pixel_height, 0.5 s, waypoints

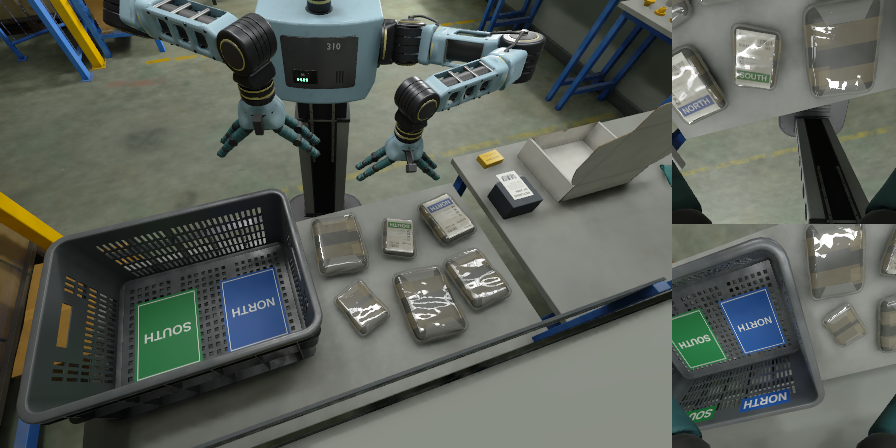R -129 479 482, 0 100 0, 100 0 2, 112, tips 19 -94 113, 19 94 113, -19 94 113, -19 -94 113. L 164 609 534, 0 100 0, -100 0 -3, 112, tips 19 95 113, 19 -95 113, -19 -95 113, -19 95 113. Base. Camera 966, 1 84 54, 100 -2 0

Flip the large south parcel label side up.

R269150487t500500500i500500500m500500500r500500500 L395174357t500500500i500500500m500500500r500500500 B543495560
